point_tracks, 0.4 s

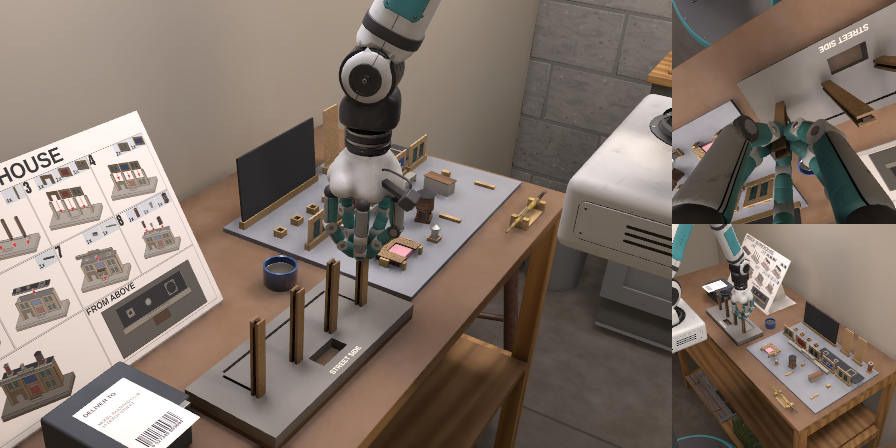R 35 32 1095, -4 87 49, -92 -22 33, 8, tips 0 -12 146, 10 -2 146, 7 10 146, -7 9 146, -14 -5 145. Base. Camera 690, 4 -87 -49
0: (365.4, 167.0, 1.037)
1: (370.1, 248.3, 1.091)
2: (351.1, 243.6, 1.100)
3: (0.000, -0.012, 0.146)
4: (0.010, -0.002, 0.146)
5: (0.007, 0.010, 0.146)
6: (-0.007, 0.009, 0.146)
7: (-0.014, -0.005, 0.145)
base: (0.000, 0.000, 0.000)

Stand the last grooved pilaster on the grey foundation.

0: (365.0, 166.4, 1.039)
1: (366.9, 247.0, 1.094)
2: (353.5, 243.6, 1.100)
3: (-0.002, 0.006, 0.134)
4: (-0.011, -0.003, 0.133)
5: (-0.003, -0.001, 0.138)
6: (0.001, -0.007, 0.135)
7: (0.012, -0.001, 0.127)
